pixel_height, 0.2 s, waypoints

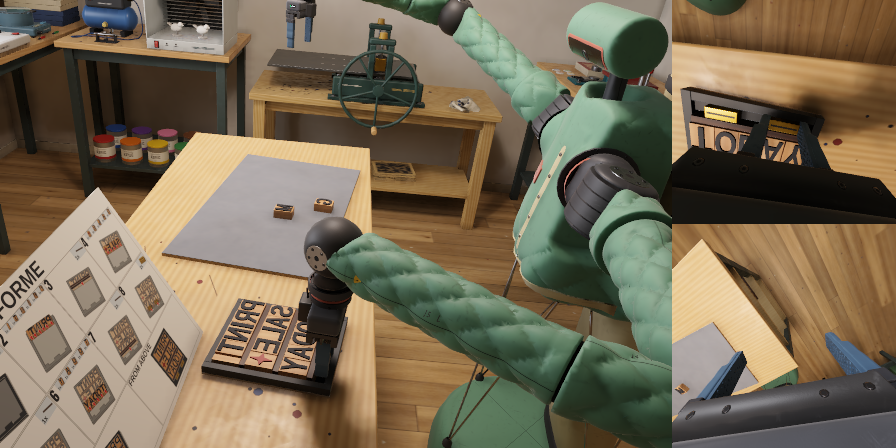R -85 353 1813, 0 100 0, 39 0 92, 110. L 33 622 688, 0 100 0, -17 0 -98, 39. Base. Camera 652, 4 48 88, 100 -8 0

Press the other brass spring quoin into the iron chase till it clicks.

R298040298500498500500 L324358030501502500503 B500500500
